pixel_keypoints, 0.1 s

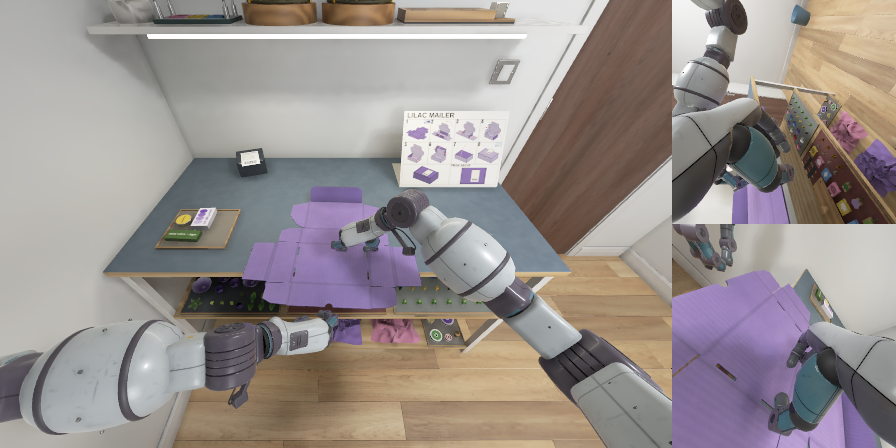R 61 81 777, 1 45 89, -100 0 1, 29, tips 24 24 133, 25 92 135, 9 54 93. L -60 252 627, 1 5 100, -100 0 1, 20, tips 21 -38 152, 30 -78 154, 6 -79 154. Base. Head 0 45. Camera 1447, 0 -71 -71

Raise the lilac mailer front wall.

R521513500523536500511536500t500499500i500500500m500500500 L470673501466643501485643501t500503501i500498500m500499500 E499500
